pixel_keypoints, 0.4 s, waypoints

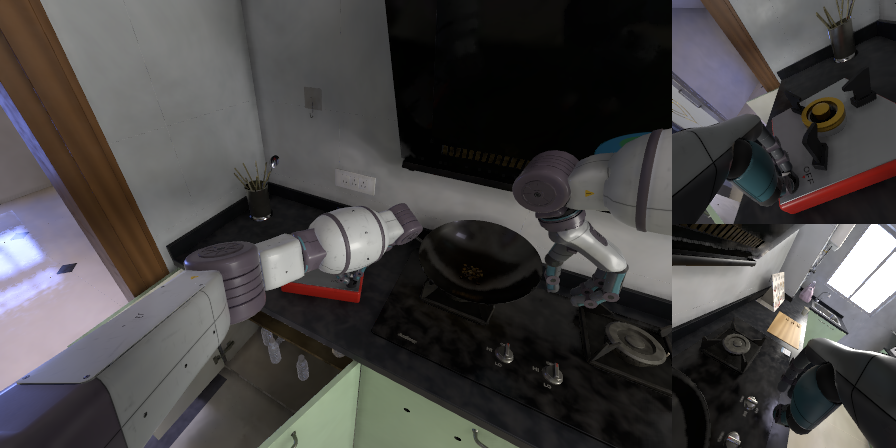R 467 131 588, 0 81 59, 86 30 -42, 21, tips 21 38 153, 29 79 155, 6 78 155. L 48 158 898, -2 80 60, 100 6 -4, 7, tips 21 -43 153, 30 -70 155, 5 -72 155. Base. Head 4 36. Camera 1549, 0 -81 -59

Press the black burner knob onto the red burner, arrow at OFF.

R759528501718591498738601503t500500500i500500500m500500500 L517529497521573497509572498t500501500i500498500m500499500 B500500500
